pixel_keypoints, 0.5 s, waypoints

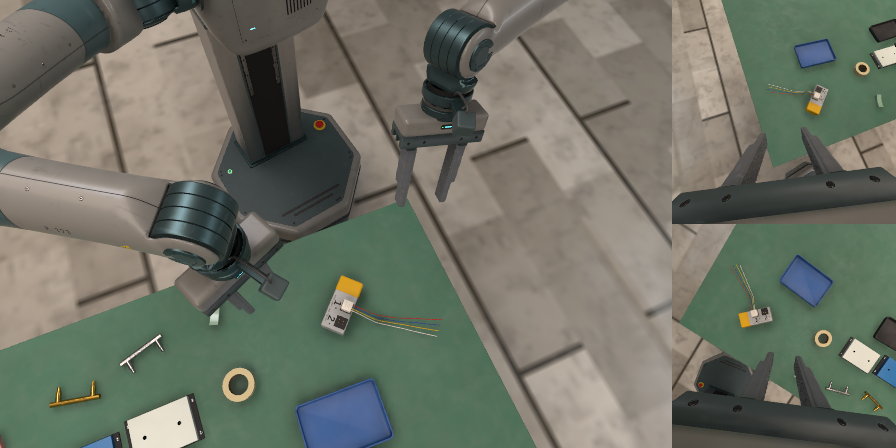R -121 109 655, 7 42 90, -69 68 -26, 38. L 146 -50 727, -4 70 71, -98 12 -18, 63. Camera 1696, 1 -37 -93

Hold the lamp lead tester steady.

R478565671501580641487623638 L543467677505544616546563591
